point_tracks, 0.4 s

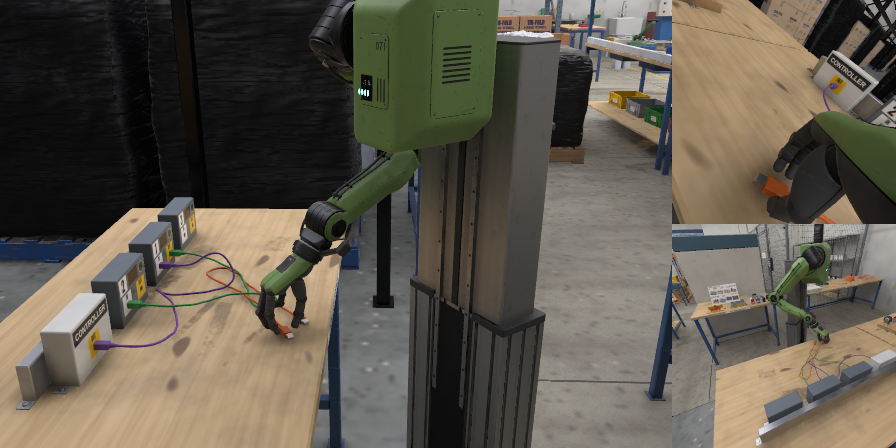R -102 200 1257, 2 97 26, -90 14 -42, 26, tips 15 26 124, 24 67 126, 6 68 125, -10 40 66. Base. Camera 645, -2 -94 -35
0: (281.2, 266.2, 1.226)
1: (294.7, 320.8, 1.267)
2: (273.1, 325.5, 1.248)
3: (0.015, 0.026, 0.124)
4: (0.024, 0.067, 0.126)
5: (0.006, 0.068, 0.125)
6: (-0.010, 0.040, 0.066)
base: (0.000, 0.000, 0.000)

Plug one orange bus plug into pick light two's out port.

0: (281.1, 269.5, 1.230)
1: (291.6, 324.6, 1.267)
2: (276.2, 328.0, 1.254)
3: (0.015, 0.031, 0.124)
4: (0.024, 0.058, 0.126)
5: (0.006, 0.060, 0.125)
6: (-0.010, 0.041, 0.065)
